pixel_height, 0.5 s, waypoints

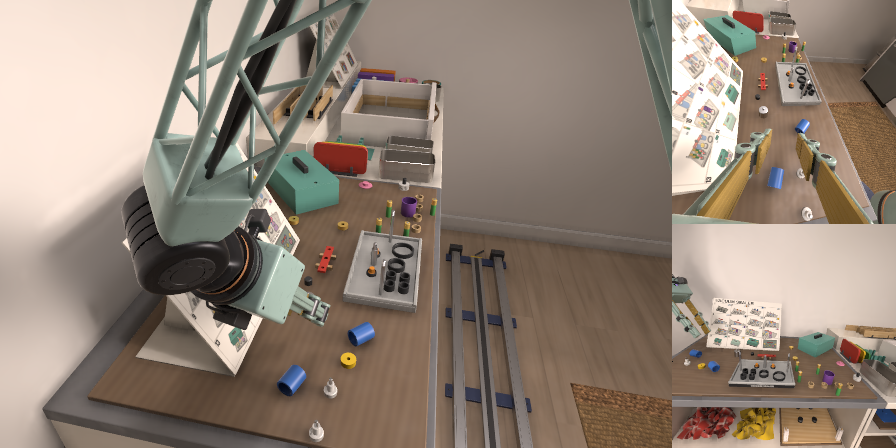R -44 517 539, 31 78 54, 90 -5 -44, 49. Base. Camera 674, 1 55 84, 100 -2 0

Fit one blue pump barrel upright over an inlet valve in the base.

R283357102514509498500 B500500500
